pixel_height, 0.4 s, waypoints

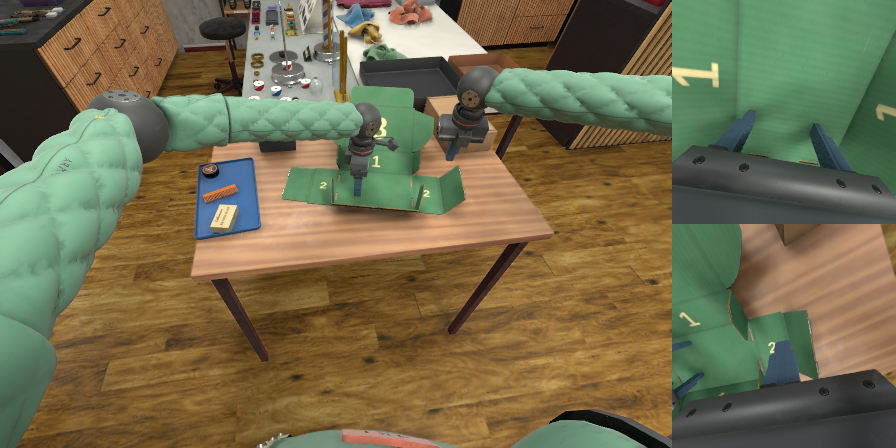R 311 539 686, 2 99 17, 99 0 -12, 0. L 69 648 697, 0 100 0, -15 0 -99, 76. Head -5 50. Camera 663, 0 77 64, 100 0 0

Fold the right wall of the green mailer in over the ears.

R440158126504500500500 L359185004500500499501
